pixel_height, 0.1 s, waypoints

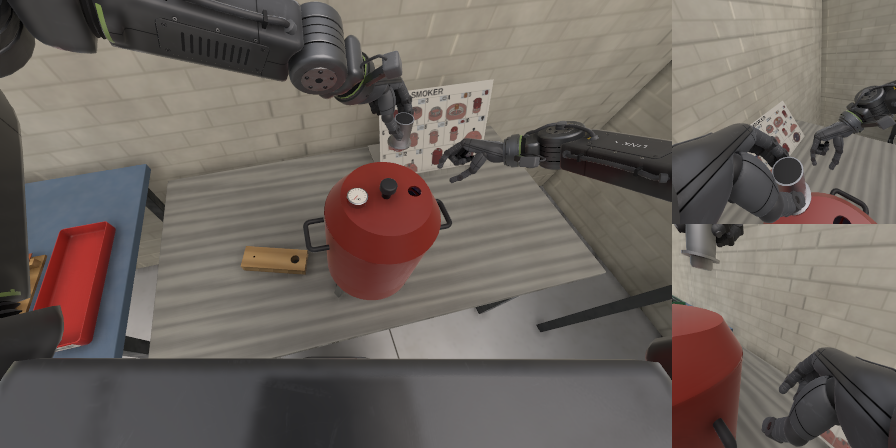R 259 473 424, -55 82 -17, -56 -21 80, 18, tips 13 18 105, 13 61 105, 5 37 62, -8 34 55, -18 33 50. L 111 307 376, 48 85 -21, -41 1 -91, 25, tips 13 -19 104, 20 -57 105, 6 -57 105, -9 -36 47, -18 -35 43. Base. Head 0 59. Camera 816, 0 86 51, 100 0 0

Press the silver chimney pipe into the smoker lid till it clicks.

R447170343500500500499t500501500i500500500m500500500r500500500l501500499 L423158478500505500486t501481495i499508498m499510497r500501501l500500500 B500500500 E499500
